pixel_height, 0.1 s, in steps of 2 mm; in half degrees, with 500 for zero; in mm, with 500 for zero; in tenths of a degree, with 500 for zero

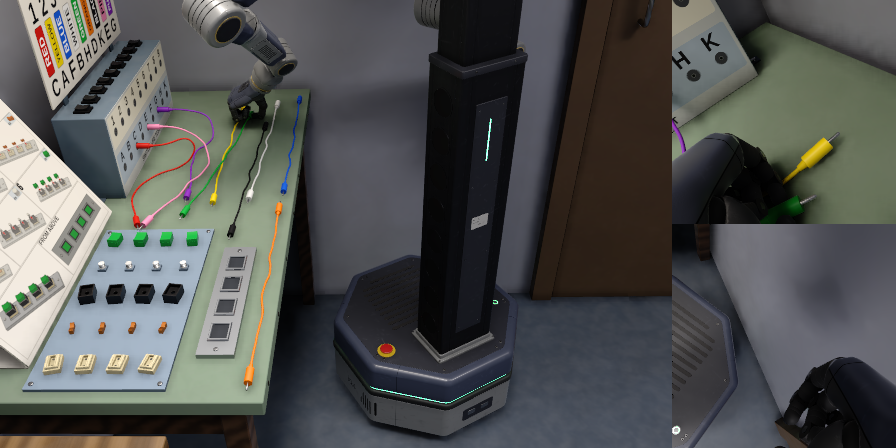R 387 837 1532, 24 86 -44, -41 50 76, 9, tips 18 30 107, 18 65 108, 6 43 74, -10 40 66, -21 39 60. L -251 755 1525, 4 97 22, 98 0 -21, 1, tips 18 -35 106, 19 -58 108, 6 -43 73, -10 -40 65, -21 -39 58. Base. Camera 1531, -2 58 81, 100 4 0

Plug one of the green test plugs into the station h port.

R493137347500500500501t500499500i500500500m500500500r500500500l500500500 L250119387500500500499t502486493i503514491m500500497r500500497l501500497 B500500500
